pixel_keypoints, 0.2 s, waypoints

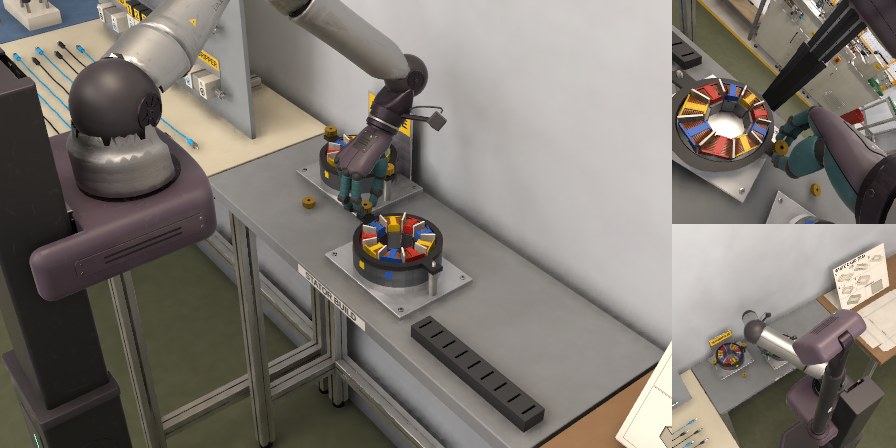R 52 -35 1528, 2 81 58, -74 41 -54, 18, tips 16 30 124, 24 63 125, 6 62 125, -10 43 56, -22 42 50. Base. Camera 1806, -2 -81 -58

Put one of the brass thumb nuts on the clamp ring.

R528385501533468498522474504t500514496i499492498m500495498r501499500l501499500 B501500500
